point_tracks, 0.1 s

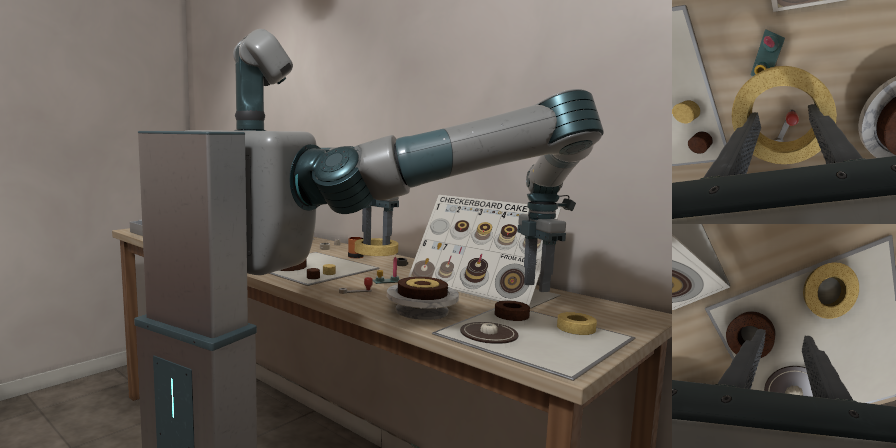R 498 147 1382, -1 99 16, 25 16 -95, 52. L 122 61 1687, -1 99 17, 69 13 -71, 66. Base. Camera 475, 1 -99 -17
0: (539.4, 234.9, 1.362)
1: (527.6, 278.7, 1.416)
2: (544.8, 286.4, 1.348)
10: (376.4, 203.9, 1.666)
11: (386.3, 245.5, 1.656)
12: (365.0, 241.1, 1.717)
base: (0.000, 0.000, 0.000)

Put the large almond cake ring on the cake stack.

0: (539.3, 235.0, 1.362)
1: (527.5, 278.8, 1.416)
2: (544.8, 286.4, 1.348)
10: (388.5, 206.2, 1.603)
11: (399.2, 249.4, 1.592)
12: (376.3, 244.8, 1.654)
